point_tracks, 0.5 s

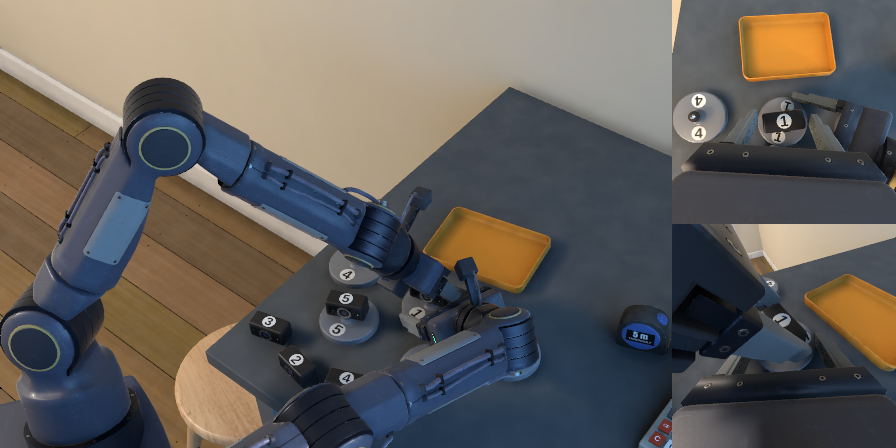R 148 122 1668, -35 -13 93, 87 -41 28, 89. L 138 87 1646, 42 32 85, 74 41 -53, 74. Camera 2162, -11 -70 -70
0: (471.9, 322.0, 1.557)
1: (403.2, 320.7, 1.653)
2: (464.8, 289.5, 1.683)
10: (398.1, 257.6, 1.545)
11: (454.4, 296.4, 1.621)
12: (404.1, 268.0, 1.671)

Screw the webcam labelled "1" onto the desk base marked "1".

0: (471.8, 322.2, 1.557)
1: (407.8, 318.5, 1.656)
2: (460.4, 291.9, 1.681)
10: (405.2, 262.8, 1.540)
11: (449.1, 291.0, 1.633)
12: (408.5, 276.0, 1.661)
